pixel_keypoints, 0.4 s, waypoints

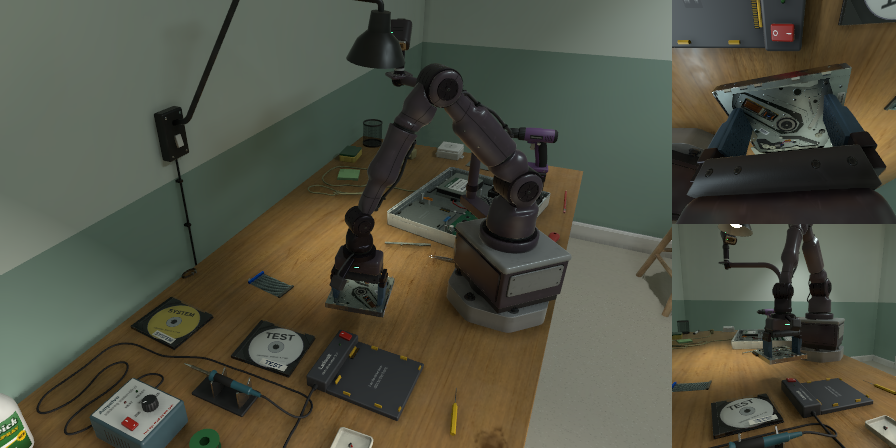R 51 151 1115, 2 86 50, -96 -13 25, 89. Camera 1543, -2 -86 -50

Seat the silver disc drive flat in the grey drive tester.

R530576416557658414503639426
